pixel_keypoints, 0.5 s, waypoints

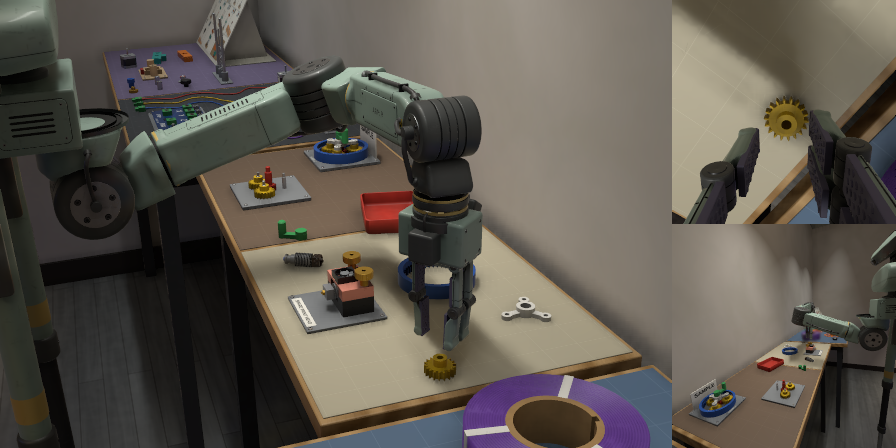R 125 121 1042, 4 92 39, 81 20 -54, 34. Base. Camera 592, -4 -92 -39

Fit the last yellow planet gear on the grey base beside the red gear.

R603556514584679510621695516 B500500500
